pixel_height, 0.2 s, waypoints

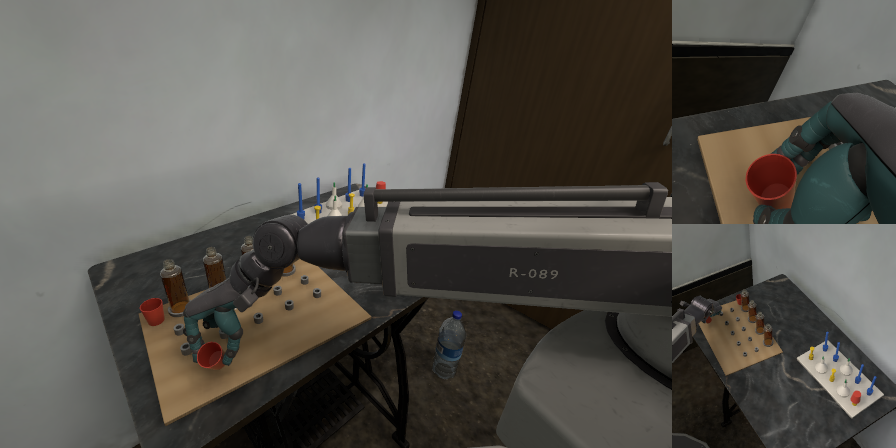R -194 440 372, -6 97 -22, -97 -1 23, 30, tips 15 21 122, 24 65 123, 7 65 123, -9 30 71, -18 31 63. Base. Camera 499, 1 48 88, 100 -1 0

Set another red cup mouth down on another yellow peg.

R208355058519499495485t501507499i499496500m500499500r500500498l501500501 B500500500
